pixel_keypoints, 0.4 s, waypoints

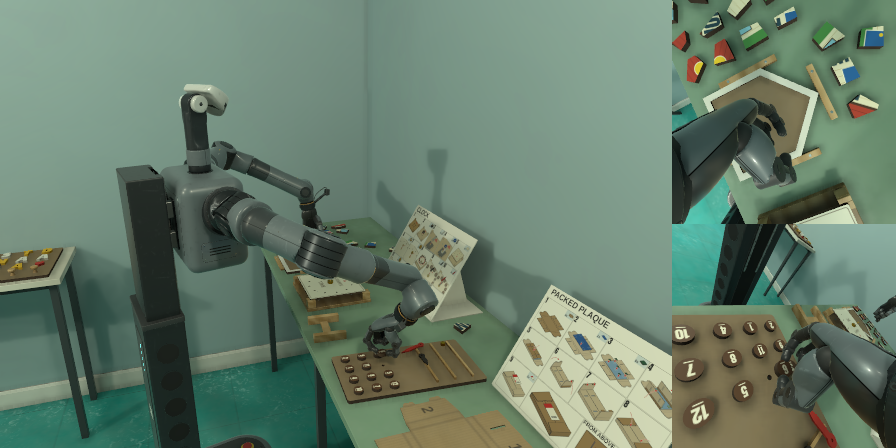R 129 357 1398, 3 95 32, -76 -19 62, 10, tips 17 28 107, 26 64 109, 6 44 69, -13 41 61. L -59 63 2079, 43 85 -32, 26 -46 -85, 14, tips 17 -25 107, 26 -68 109, 6 -44 74, -13 -40 67. Base. Camera 830, -2 -95 -32

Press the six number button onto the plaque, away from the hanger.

R531594540533652542527649537t501505498i500495498m500500497r500501496 L473485500486520503484523498t500500500i500501500m500500500r500500500 B500500500
